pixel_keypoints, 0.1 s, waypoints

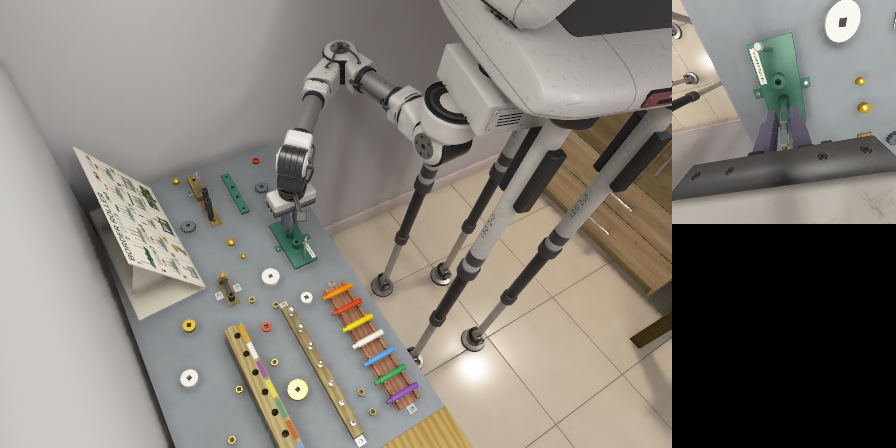R -117 -6 1206, -10 58 81, -86 36 -37, 17. Base. Camera 1056, 10 -58 -81

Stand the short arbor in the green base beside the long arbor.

R455451500 B500500500
